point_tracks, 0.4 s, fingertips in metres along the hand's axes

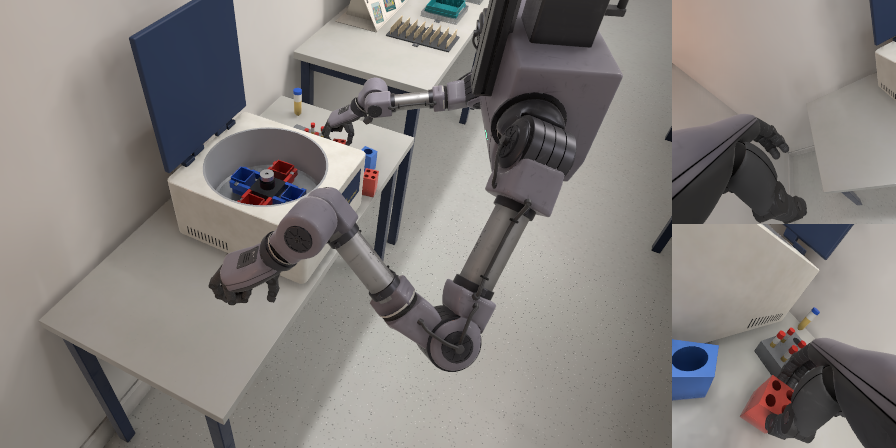R 7 -270 1824, -4 70 71, -99 -12 6, 40, tips 15 17 125, 23 72 126, 5 72 126, -11 40 66, -27 38 59. L -153 124 969, -4 71 71, 100 9 -4, 62, tips 15 -8 125, 24 -85 125, 5 -85 126, -11 -40 66, -27 -38 59. Base. Camera 1183, 4 -70 -71
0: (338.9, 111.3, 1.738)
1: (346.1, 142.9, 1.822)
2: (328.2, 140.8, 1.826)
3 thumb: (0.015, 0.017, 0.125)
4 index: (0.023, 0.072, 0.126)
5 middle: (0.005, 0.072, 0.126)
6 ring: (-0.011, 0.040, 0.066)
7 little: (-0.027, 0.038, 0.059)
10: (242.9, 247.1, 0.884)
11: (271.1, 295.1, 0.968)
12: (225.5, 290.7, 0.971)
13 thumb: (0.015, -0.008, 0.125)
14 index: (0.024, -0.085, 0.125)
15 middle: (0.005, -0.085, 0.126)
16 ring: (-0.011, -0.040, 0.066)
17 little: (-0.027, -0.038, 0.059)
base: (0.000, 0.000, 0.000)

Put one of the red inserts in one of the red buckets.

0: (339.1, 109.9, 1.735)
1: (343.5, 141.3, 1.818)
2: (331.2, 139.9, 1.821)
3 thumb: (0.020, 0.066, 0.104)
4 index: (0.021, 0.048, 0.118)
5 middle: (0.005, 0.049, 0.116)
6 ring: (-0.011, 0.040, 0.062)
7 little: (-0.027, 0.038, 0.056)
10: (242.8, 247.0, 0.884)
11: (271.0, 295.1, 0.968)
12: (225.4, 290.7, 0.971)
16 ring: (-0.012, -0.040, 0.066)
